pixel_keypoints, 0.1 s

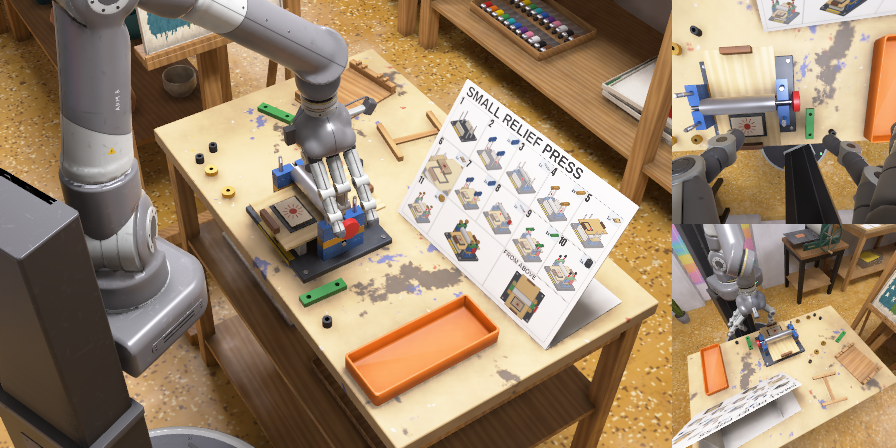R -18 -70 1632, 4 69 72, 43 64 -64, 99, tips 0 -62 176, 30 124 157, 0 60 178, -30 122 159. Base. Camera 1305, 0 -71 -71

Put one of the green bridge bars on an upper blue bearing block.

R492363491493409494498481486t500499500i500500500r500503497 B500500500
